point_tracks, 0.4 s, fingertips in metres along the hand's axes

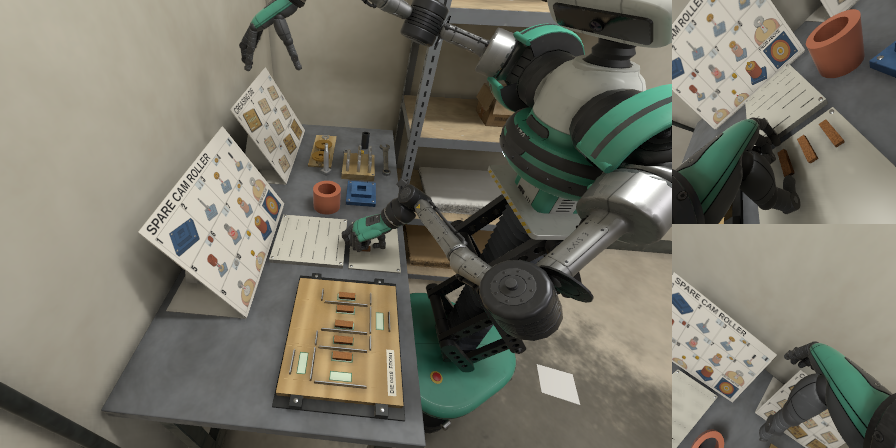R -148 -373 725, 0 74 67, -100 0 1, 96, tips 15 -12 123, 21 106 124, 4 106 125, -13 107 122, -28 104 102. L 77 67 879, -4 73 68, 100 9 -4, 31, tips 16 -15 108, 16 -79 108, 6 -43 74, -10 -40 66, -21 -39 60. Base. Camera 657, 3 -73 -68
0: (263.8, 1.2, 0.645)
1: (296.6, 63.8, 0.725)
2: (247.1, 63.9, 0.726)
3 thumb: (0.015, -0.012, 0.123)
4 index: (0.021, 0.106, 0.124)
5 middle: (0.004, 0.106, 0.125)
6 ring: (-0.013, 0.107, 0.122)
7 little: (-0.028, 0.104, 0.102)
10: (366.8, 214.7, 0.797)
11: (371.3, 247.4, 0.878)
12: (353.4, 245.7, 0.880)
13 thumb: (0.016, -0.015, 0.108)
14 index: (0.016, -0.079, 0.108)
15 middle: (0.006, -0.043, 0.074)
16 ring: (-0.010, -0.040, 0.066)
17 little: (-0.021, -0.039, 0.060)
base: (0.000, 0.000, 0.000)

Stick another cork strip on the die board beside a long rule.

0: (263.7, 1.3, 0.645)
1: (296.5, 63.9, 0.725)
2: (247.0, 63.9, 0.726)
10: (366.6, 216.7, 0.801)
11: (371.1, 249.1, 0.881)
12: (353.3, 247.4, 0.883)
16 ring: (-0.010, -0.040, 0.065)
17 little: (-0.021, -0.040, 0.059)
